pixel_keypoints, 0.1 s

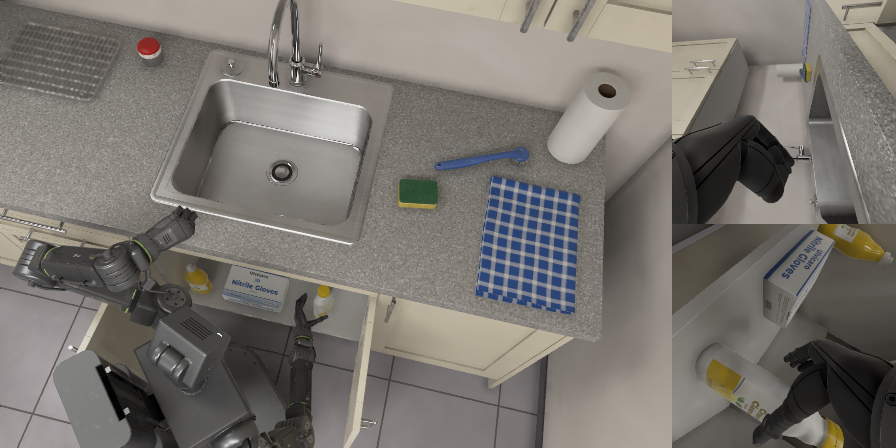R -73 290 1954, 64 -50 59, -74 -60 30, 81, tips 12 -11 103, 18 88 104, 4 90 106, -10 91 102, -23 86 87. L -331 -15 1266, 7 -51 86, -93 28 24, 0, tips 18 -37 68, 15 -40 104, 5 -37 62, -9 -34 55, -19 -33 50. Camera 2165, 3 -43 -90

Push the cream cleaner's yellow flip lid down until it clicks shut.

R446669488482652488461623489t500501500i500501500m500500500r500500500l499501499 L335532500349491500356487500t500500501i500500500m500500501r500500500l500500500
